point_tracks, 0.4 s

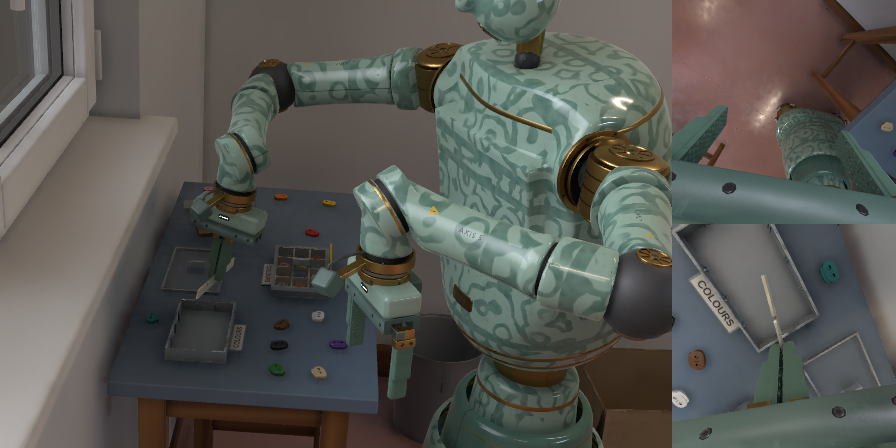R -193 77 1663, -23 89 39, -93 -33 18, 1. L 48 167 1251, -7 90 43, -39 -42 82, 110. Base. Camera 868, 7 -90 -42
0: (230.6, 204.0, 1.616)
1: (222.2, 272.6, 1.661)
2: (210.2, 268.2, 1.665)
10: (383.0, 273.5, 1.199)
11: (352.8, 332.9, 1.304)
12: (397.9, 389.3, 1.198)
base: (0.000, 0.000, 0.000)

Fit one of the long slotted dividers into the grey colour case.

0: (231.4, 236.7, 1.560)
1: (219.4, 305.8, 1.605)
2: (206.8, 302.3, 1.604)
10: (383.2, 273.6, 1.199)
11: (352.9, 332.9, 1.304)
12: (397.9, 389.4, 1.198)
